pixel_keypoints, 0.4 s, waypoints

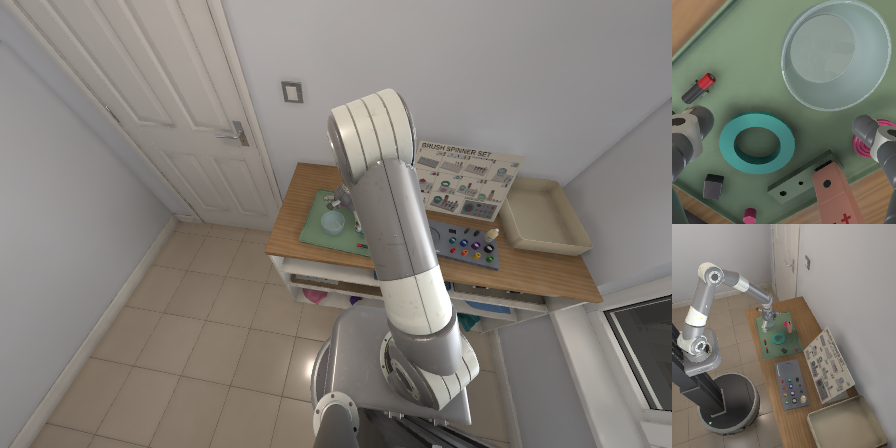R 49 -32 923, -2 54 84, -57 -70 43, 114, tips 0 -70 176, 30 123 158, 0 68 178, -30 125 157. Base. Camera 1724, 0 -56 -83

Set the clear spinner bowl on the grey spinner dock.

R495459532506504526486470531t500500500i500502498m500500500r500500500 B500500500
